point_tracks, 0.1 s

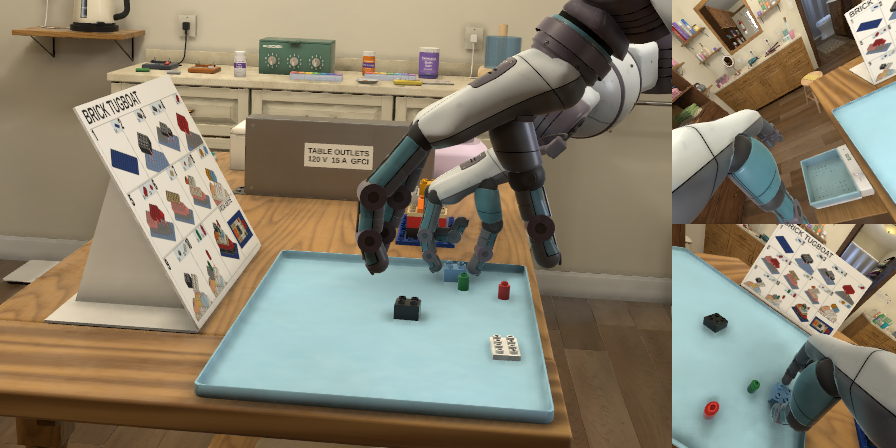R 171 53 1601, -6 97 22, -100 -7 5, 19, tips 21 31 153, 23 86 154, 9 54 92. L 104 19 924, -3 97 23, 100 2 8, 119, tips 22 14 152, 30 -130 154, 6 -130 154. Base. Camera 438, 4 -97 -23
0: (461.6, 177.4, 1.574)
1: (468.1, 260.9, 1.600)
2: (440.8, 258.8, 1.602)
3: (0.021, 0.031, 0.153)
4: (0.023, 0.086, 0.154)
5: (0.009, 0.054, 0.092)
10: (469.7, 101.0, 0.897)
11: (543.6, 247.2, 0.930)
12: (377.2, 244.9, 0.919)
13: (0.022, 0.014, 0.152)
14: (0.030, -0.130, 0.154)
15: (0.006, -0.130, 0.154)
base: (0.000, 0.000, 0.000)

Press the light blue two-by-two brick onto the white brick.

0: (461.6, 177.3, 1.575)
1: (466.1, 260.6, 1.600)
2: (442.5, 258.9, 1.602)
3: (0.021, 0.035, 0.153)
4: (0.023, 0.083, 0.154)
5: (0.009, 0.055, 0.092)
10: (469.5, 101.2, 0.897)
11: (543.4, 247.5, 0.930)
12: (377.0, 245.2, 0.919)
